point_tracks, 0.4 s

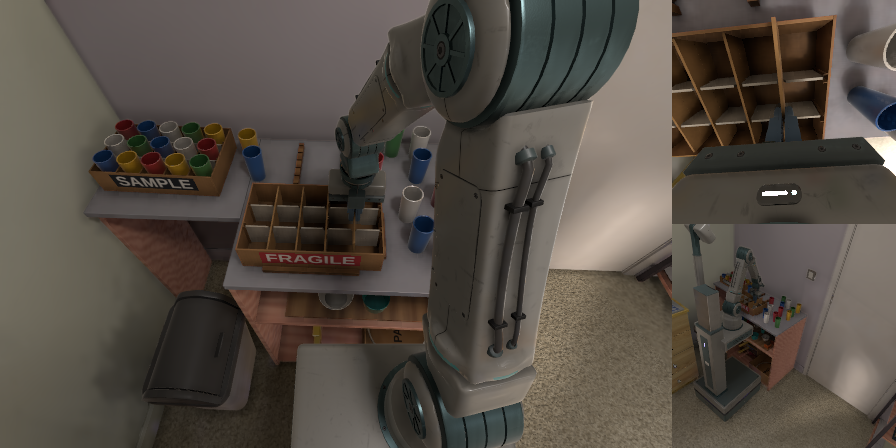R 41 -21 738, 0 58 82, 100 4 -2, 3. Base. Head 0 54. Camera 685, 0 -58 -81
0: (356.5, 176.5, 0.640)
1: (348.4, 213.6, 0.738)
2: (358.5, 213.9, 0.738)
base: (0.000, 0.000, 0.000)
head: (0.000, 0.950)

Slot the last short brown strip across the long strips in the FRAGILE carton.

0: (355.4, 189.5, 0.672)
1: (348.3, 223.3, 0.770)
2: (356.9, 223.6, 0.770)
